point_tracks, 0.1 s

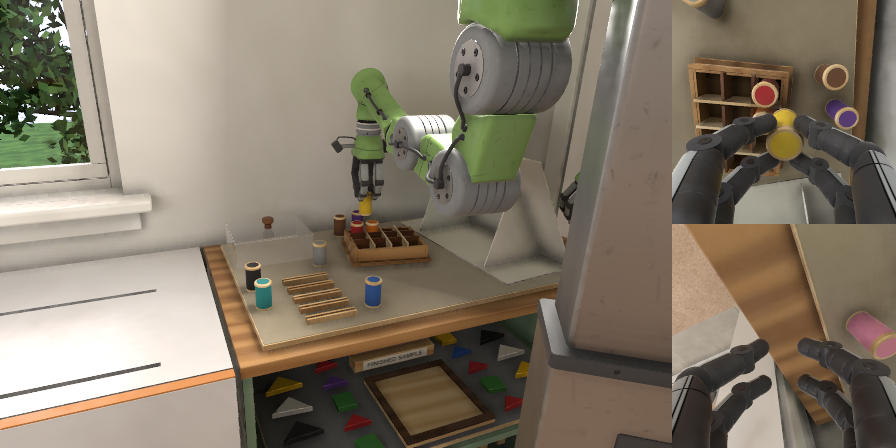R 629 -19 1240, -14 80 58, -99 -14 -4, 24, tips 18 -20 147, 18 20 147, -18 20 147, -18 -20 147. L 76 -75 1187, -1 93 36, -24 -35 91, 13, tips 19 15 147, 18 -14 147, -18 -11 146, -18 13 146. Base. Camera 494, 1 -94 -35
0: (597.6, 176.2, 1.171)
1: (584.5, 216.9, 1.241)
2: (568.4, 214.6, 1.239)
3: (0.018, -0.020, 0.147)
4: (0.018, 0.020, 0.147)
5: (-0.018, 0.020, 0.147)
6: (-0.018, -0.020, 0.147)
10: (367.2, 145.0, 1.144)
11: (363.4, 190.8, 1.202)
12: (367.4, 194.7, 1.172)
13: (0.019, 0.015, 0.147)
14: (0.018, -0.014, 0.147)
15: (-0.018, -0.011, 0.146)
16: (-0.018, 0.013, 0.146)
base: (0.000, 0.000, 0.000)

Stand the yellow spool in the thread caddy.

0: (597.8, 176.2, 1.170)
1: (584.7, 216.9, 1.241)
2: (568.5, 214.5, 1.239)
3: (0.018, -0.020, 0.146)
10: (384.9, 146.0, 1.134)
11: (381.8, 193.1, 1.185)
12: (384.0, 195.5, 1.167)
13: (0.019, 0.012, 0.146)
14: (0.018, -0.010, 0.145)
15: (-0.018, -0.007, 0.145)
16: (-0.018, 0.010, 0.145)
